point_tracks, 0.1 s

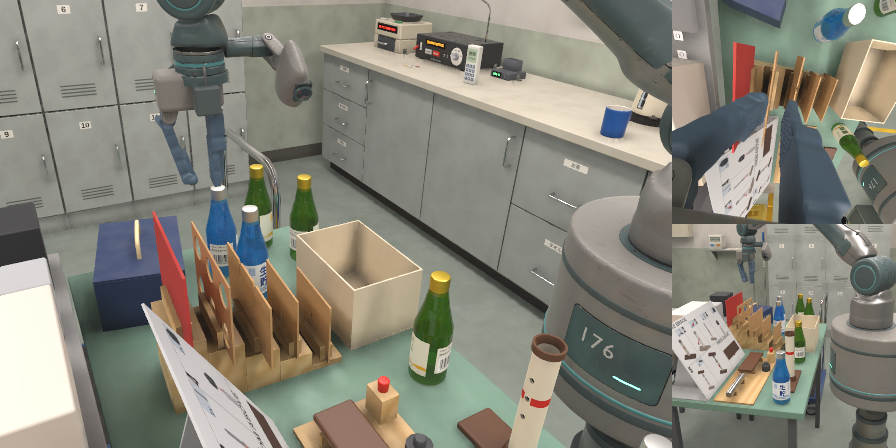R -177 -69 771, -1 88 47, 93 -16 32, 20. Base. Camera 628, 3 -89 -46
0: (201.6, 90.1, 0.715)
1: (196.0, 176.4, 0.765)
2: (224.4, 172.7, 0.778)
base: (0.000, 0.000, 0.000)

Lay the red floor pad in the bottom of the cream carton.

0: (167.9, 93.6, 0.690)
1: (163.1, 182.9, 0.738)
2: (192.7, 178.8, 0.753)
